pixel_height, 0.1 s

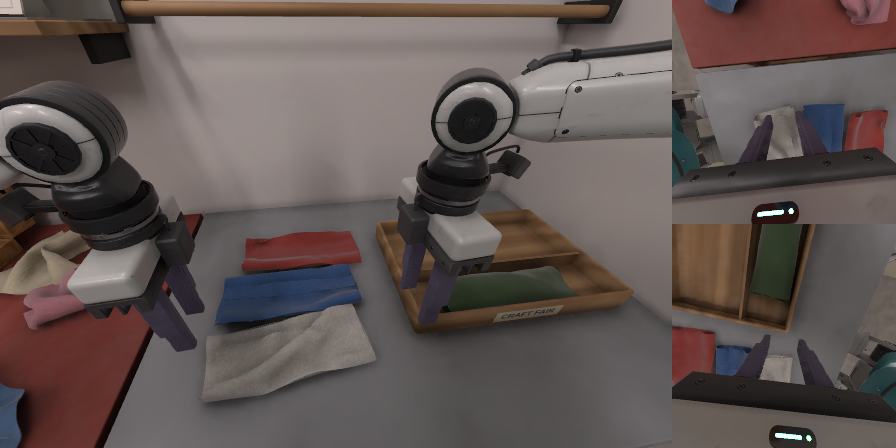R 120 320 247, 1 100 0, 21 0 -98, 51. L -199 323 207, 0 100 3, -19 -3 98, 43. Base. Camera 411, 0 60 80, 100 0 0

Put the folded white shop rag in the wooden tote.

R400304086500500501497 L197333083498499500500
